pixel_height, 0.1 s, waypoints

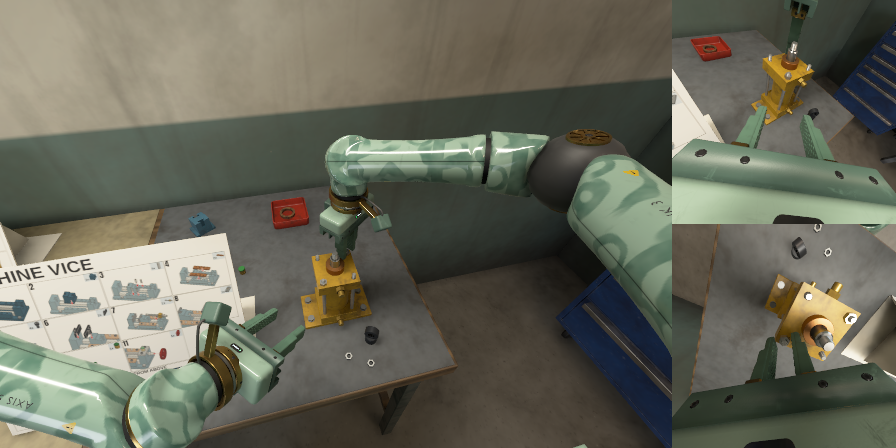R 21 453 402, -1 100 -2, -62 -2 -79, 21. L -86 447 228, 47 49 74, 84 0 -54, 48. Base. Head -13 44. Camera 620, 0 69 72, 100 0 0

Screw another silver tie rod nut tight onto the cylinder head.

R345248167500393500500 L283324173 B500500500 E499500
